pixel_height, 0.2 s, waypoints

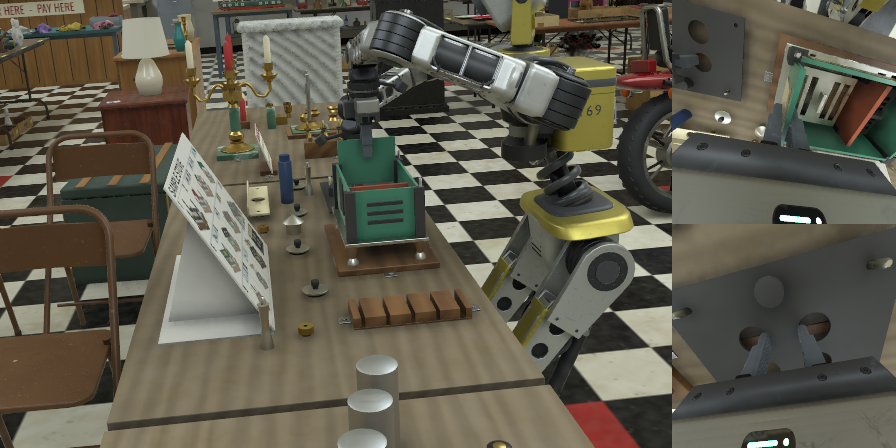R 22 571 1963, 0 100 0, -11 0 99, 38. L 44 414 1728, 0 100 0, 11 0 -99, 8. Base. Camera 596, -2 32 95, 100 6 0

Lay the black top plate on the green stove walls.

R356190026500500500490 L366164152500500500492 B500500500
